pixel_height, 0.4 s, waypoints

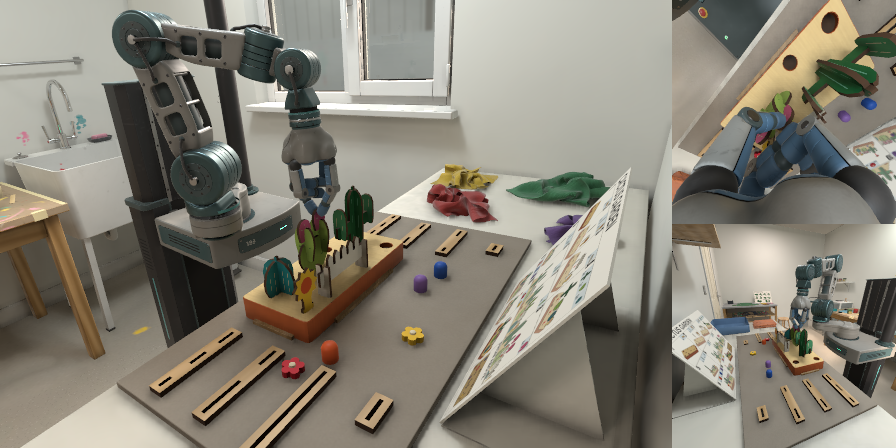R -57 292 785, 5 100 -5, 82 -7 -57, 1, tips 0 -10 157, -23 0 96, 0 11 158, 17 0 125. Base. Camera 477, -2 39 92, 100 6 0

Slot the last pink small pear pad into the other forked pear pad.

R316209179500500500499t500506497i499500503m500492496r503500496 B500500500
